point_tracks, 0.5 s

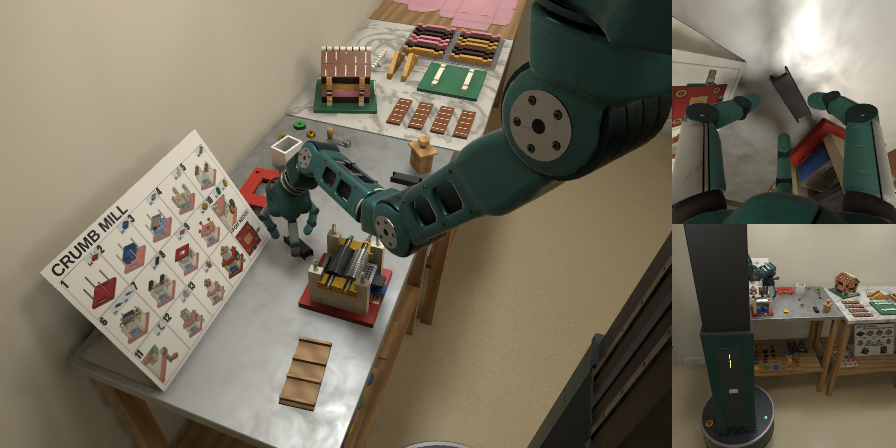R -97 31 1118, 0 72 69, 94 23 -24, 64, tips 0 -40 152, 35 20 153, -35 20 152. Base. Camera 1700, 0 -72 -69
0: (287.7, 195.8, 1.035)
1: (274.3, 232.4, 1.128)
2: (309.0, 241.2, 1.107)
3: (0.000, -0.040, 0.152)
4: (0.035, 0.020, 0.153)
5: (-0.035, 0.020, 0.152)
base: (0.000, 0.000, 0.000)

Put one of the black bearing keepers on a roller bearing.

0: (289.2, 205.2, 1.052)
1: (275.6, 240.3, 1.145)
2: (310.0, 249.3, 1.125)
5: (-0.035, 0.020, 0.153)
